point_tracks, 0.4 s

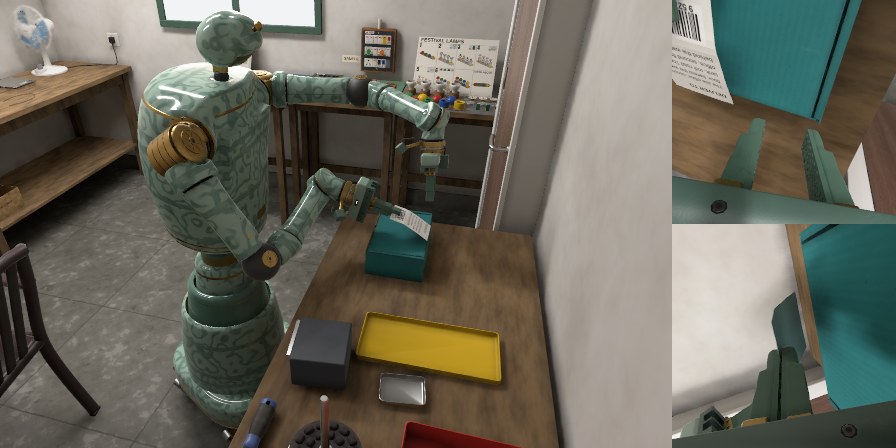R 160 -30 1274, 93 36 -11, -24 79 57, 0. L 265 -80 1341, 3 96 28, 28 -27 92, 34. Base. Camera 794, 0 -85 -53
0: (353.1, 195.7, 1.286)
1: (396.3, 208.7, 1.268)
2: (394.0, 214.7, 1.279)
10: (430.8, 151.2, 1.308)
11: (430.5, 192.2, 1.366)
12: (428.6, 196.3, 1.316)
base: (0.000, 0.000, 0.000)

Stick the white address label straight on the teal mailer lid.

0: (352.7, 192.1, 1.306)
1: (395.2, 204.8, 1.288)
2: (392.9, 210.8, 1.299)
10: (430.9, 151.0, 1.308)
11: (430.5, 192.0, 1.366)
12: (428.6, 196.2, 1.316)
